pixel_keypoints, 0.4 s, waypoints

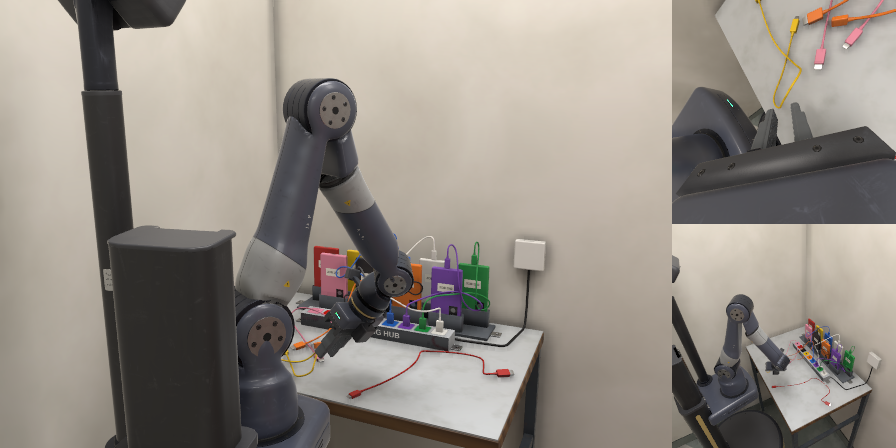R -18 252 1229, -55 72 42, 66 8 75, 22. Base. Camera 590, -1 -97 -22

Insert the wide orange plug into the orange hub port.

R524610501482671498497669502 B500500500
